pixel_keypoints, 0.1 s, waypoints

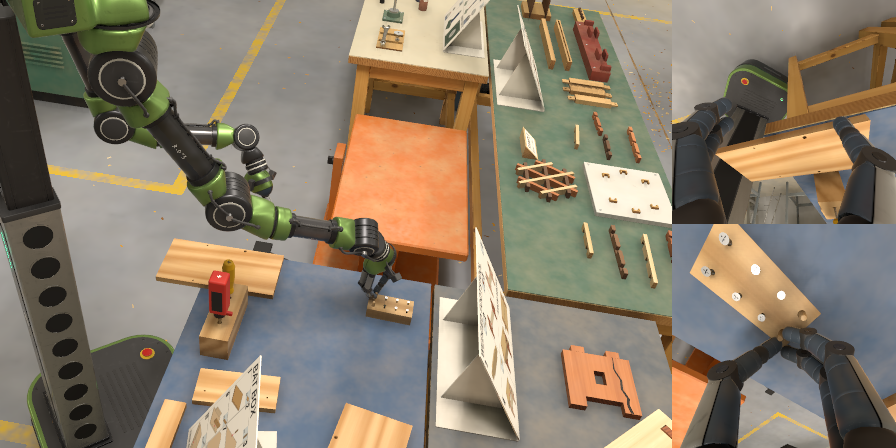R 101 178 1805, -9 76 64, -79 34 -52, 0, tips 0 -11 144, 12 7 146, -12 3 145. L -243 -21 1965, -22 84 50, 82 43 -36, 112, tips 0 65 146, 12 -64 146, -12 -64 146. Base. Camera 2108, 9 -76 -64

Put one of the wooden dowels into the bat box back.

R543537491540584492533590490t500502499i500496498m500501501 L423430502437499502398469503t500500500i500500500m500500500 B500500500
